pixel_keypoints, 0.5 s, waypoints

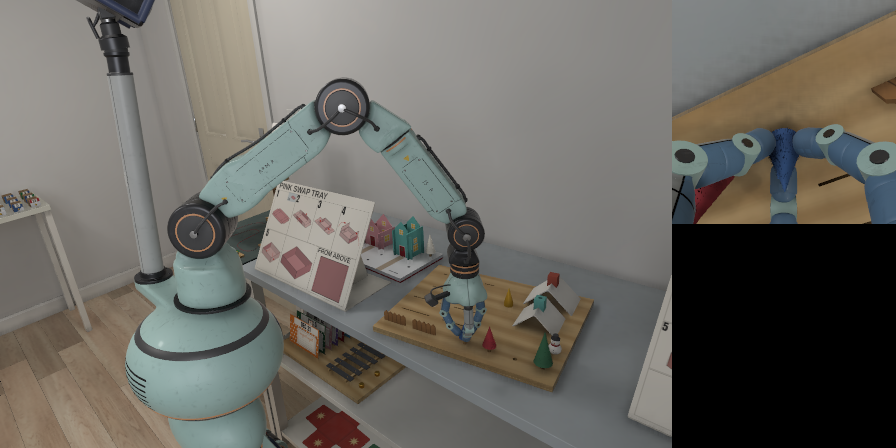R 288 240 1071, 10 92 37, 5 -38 92, 15, tips 0 -15 146, 13 8 146, -14 8 146. Base. Camera 701, -10 -92 -38

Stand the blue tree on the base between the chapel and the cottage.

R627568488627643494625636482t500510495i487493492m514493492 B500500500
